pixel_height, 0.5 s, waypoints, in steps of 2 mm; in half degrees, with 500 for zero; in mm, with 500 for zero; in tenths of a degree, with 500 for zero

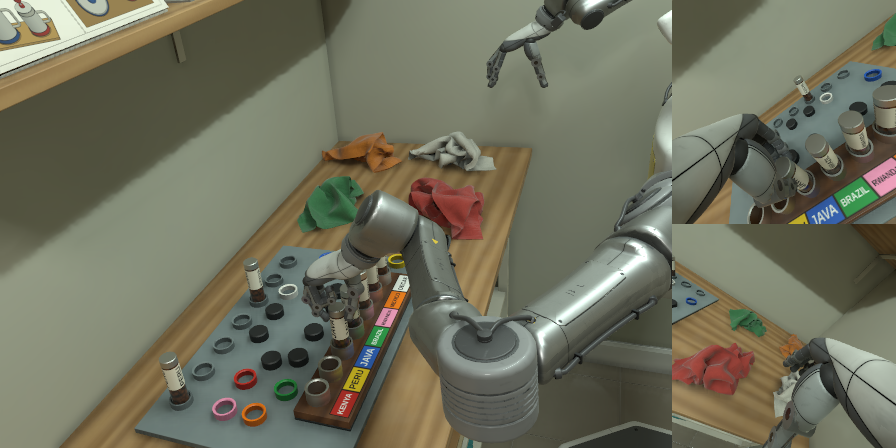R 379 500 1492, 0 100 0, -87 0 49, 104, tips 9 -10 133, 25 112 135, 7 113 135, -11 113 131. L -78 675 889, 0 100 0, 93 0 -37, 23, tips 15 -31 134, 26 -70 135, 6 -69 135, -11 -47 60. Base. Camera 1602, -6 49 87, 99 12 0

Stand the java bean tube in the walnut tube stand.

R516081551 L336311464500500500506t499504500i500496500m500495500r500501500 B500499500
